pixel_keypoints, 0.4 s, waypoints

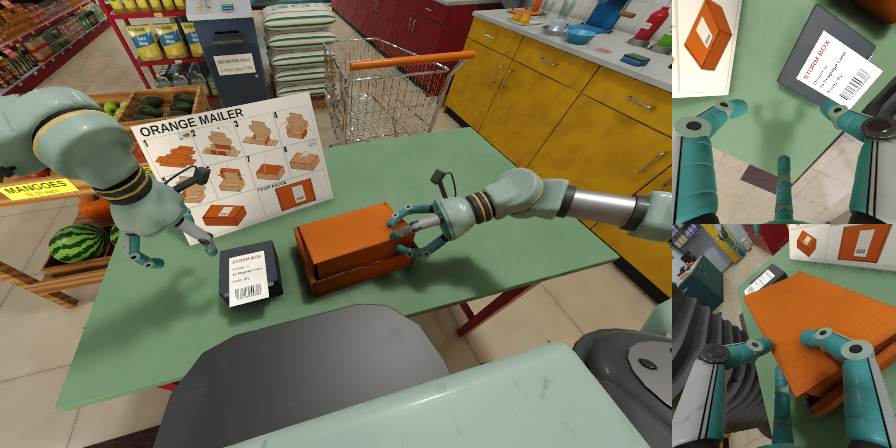R 131 27 530, -89 35 29, 35 13 93, 39, tips 0 -24 144, 30 11 145, -24 11 145. L -283 37 468, 1 57 82, 96 22 -16, 91, tips 0 54 146, 47 -27 147, -46 -27 146. Base. Camera 549, 0 -64 -77

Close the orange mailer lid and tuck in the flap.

R604485487541509487556533508t500482502i509510502m488511501 L309468502377538500324517503t500500500i500500500m500500500 B500500500
